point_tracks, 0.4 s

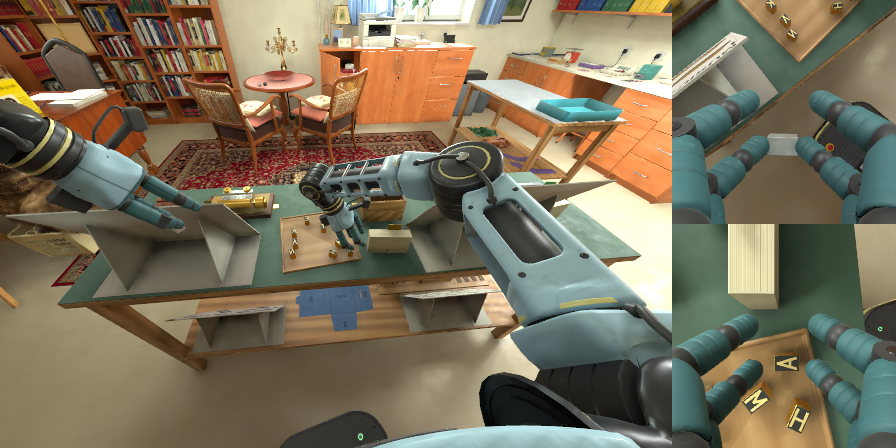R 60 42 660, 47 63 62, -1 70 -71, 32, tips 19 -24 131, 19 24 131, -19 24 131, -19 -24 131. L -259 -24 363, 26 35 90, 84 38 -39, 32, tips 19 24 131, 19 -24 131, -19 -19 131, -19 16 130. Base. Head -18 45. Camera 569, 0 -71 -70
0: (336.2, 210.2, 0.585)
1: (354.7, 230.8, 0.678)
2: (355.7, 244.1, 0.641)
3: (0.019, -0.024, 0.131)
4: (0.019, 0.024, 0.131)
5: (-0.019, 0.024, 0.131)
6: (-0.019, -0.024, 0.131)
10: (80.8, 164.9, 0.255)
11: (184.7, 214.2, 0.353)
12: (166.6, 202.7, 0.373)
13: (0.019, 0.024, 0.131)
14: (0.019, -0.024, 0.131)
15: (-0.019, -0.019, 0.131)
16: (-0.019, 0.016, 0.130)
base: (0.000, 0.000, 0.000)
head: (-0.309, 0.777)

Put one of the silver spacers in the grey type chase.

0: (336.1, 216.2, 0.598)
1: (354.3, 235.6, 0.691)
2: (355.4, 249.0, 0.653)
3: (0.019, -0.025, 0.131)
4: (0.019, 0.024, 0.130)
10: (80.9, 164.9, 0.255)
11: (184.8, 214.2, 0.353)
12: (166.6, 202.6, 0.373)
15: (-0.019, -0.004, 0.126)
16: (-0.019, 0.003, 0.125)
